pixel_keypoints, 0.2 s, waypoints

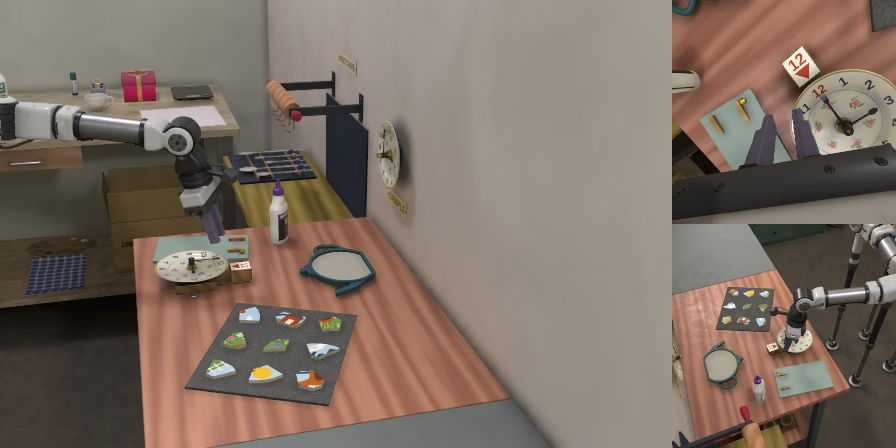R -251 21 1608, 24 87 44, -19 48 -86, 21. Base. Camera 744, 1 -92 -39

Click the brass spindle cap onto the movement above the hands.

R370434511390504507380518508 B500500500
